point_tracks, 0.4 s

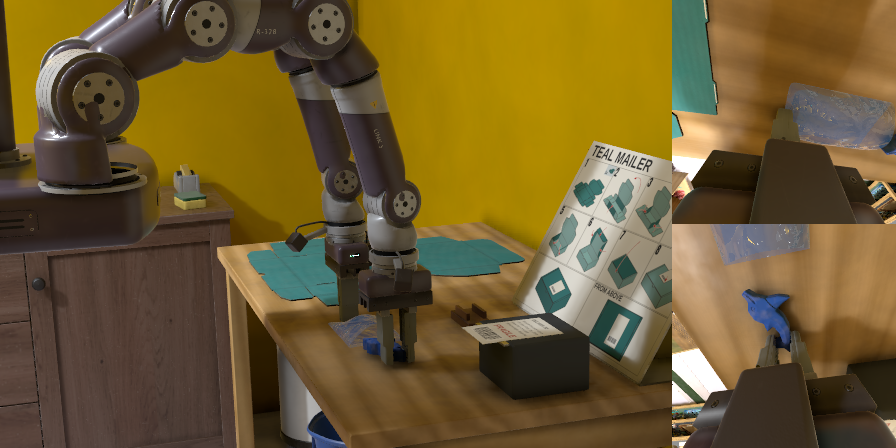R 88 185 1604, 5 98 21, 96 -10 26, 21. L 21 145 1823, 4 98 21, 26 19 -95, 0. Base. Camera 1322, -4 -98 -21
0: (393.6, 271.1, 1.579)
1: (383.0, 354.1, 1.599)
2: (410.1, 350.3, 1.610)
10: (344.9, 240.5, 1.798)
11: (349.7, 313.9, 1.814)
12: (346.3, 310.6, 1.833)
base: (0.000, 0.000, 0.000)

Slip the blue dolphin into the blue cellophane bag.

0: (393.6, 271.4, 1.580)
1: (389.4, 353.1, 1.604)
2: (403.0, 351.4, 1.608)
10: (344.8, 242.1, 1.799)
11: (349.6, 315.4, 1.814)
12: (346.3, 312.1, 1.833)
